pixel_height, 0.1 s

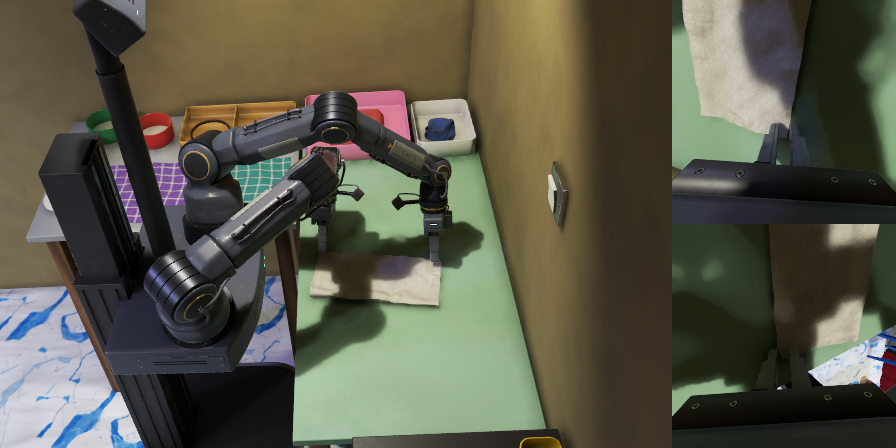R -112 1344 1359, -8 90 -42, -10 -43 -90, 14. L 167 1346 1314, 1 94 -35, 10 34 93, 14. Base. Camera 1368, -4 68 73, 100 6 0

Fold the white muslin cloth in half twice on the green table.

R322241031509500499504 L434250029507500499505 B500500500
